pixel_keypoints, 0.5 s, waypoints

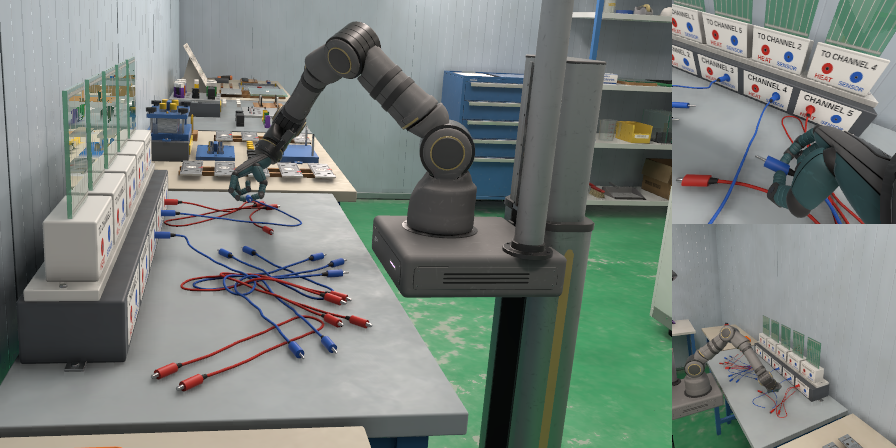R -191 -47 1655, 10 97 -23, -99 7 -12, 2, tips 14 28 90, 16 48 92, 5 38 53. Base. Camera 439, 5 -96 -26

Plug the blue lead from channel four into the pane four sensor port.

R387333498385411499380412506t502515492i502485490m500500500 B501499500
